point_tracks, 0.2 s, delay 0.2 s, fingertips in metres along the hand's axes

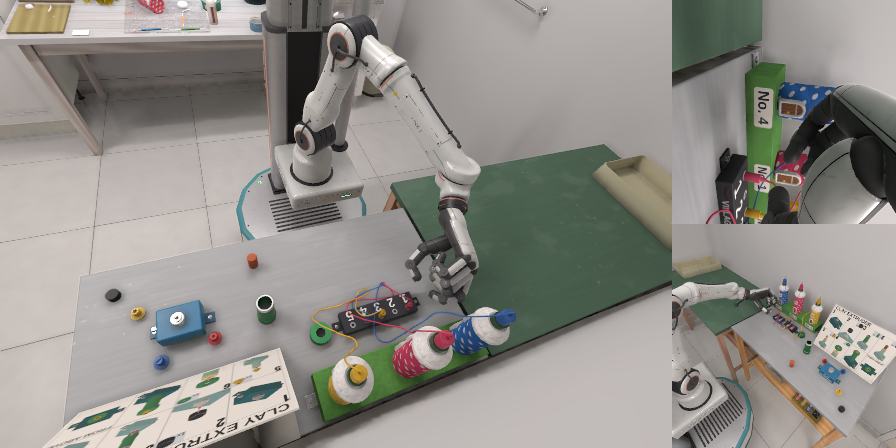R 197 151 695, -71 70 6, 59 64 -49, 16, tips 24 40 155, 24 93 157, 9 61 105, -14 57 94, -30 56 84. Base. Camera 698, 13 -57 -81
0: (458.0, 252.4, 0.687)
1: (414.2, 282.3, 0.703)
2: (425.6, 294.1, 0.686)
3 thumb: (0.024, 0.040, 0.155)
4 index: (0.024, 0.093, 0.157)
5 middle: (0.009, 0.061, 0.105)
6 ring: (-0.014, 0.057, 0.094)
7 little: (-0.030, 0.056, 0.084)
base: (0.000, 0.000, 0.000)

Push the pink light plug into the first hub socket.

0: (470.8, 224.8, 0.673)
1: (425.6, 255.8, 0.689)
2: (437.5, 267.2, 0.672)
4 index: (0.025, 0.093, 0.156)
5 middle: (0.009, 0.062, 0.104)
7 little: (-0.030, 0.055, 0.084)
